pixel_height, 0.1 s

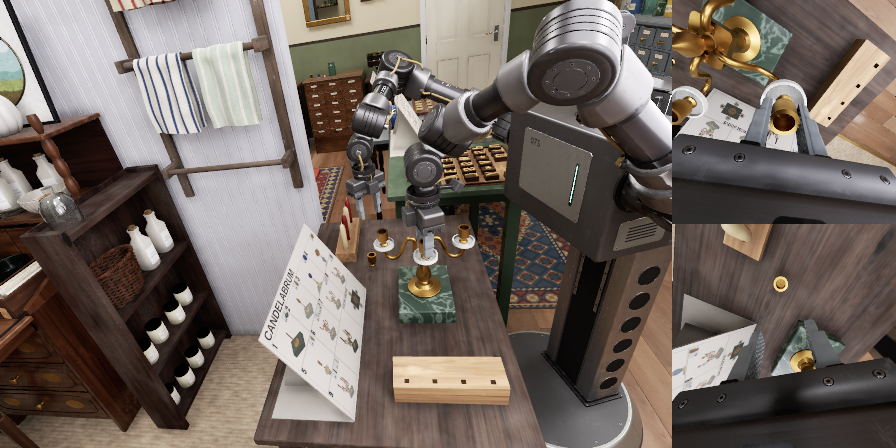R 20 557 975, 2 100 0, 85 -2 52, 49. L 130 503 682, 1 100 3, 17 3 -99, 28. Base. Camera 780, -8 51 85, 99 15 0

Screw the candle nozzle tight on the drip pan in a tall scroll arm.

R369211224 L424246278500502500489
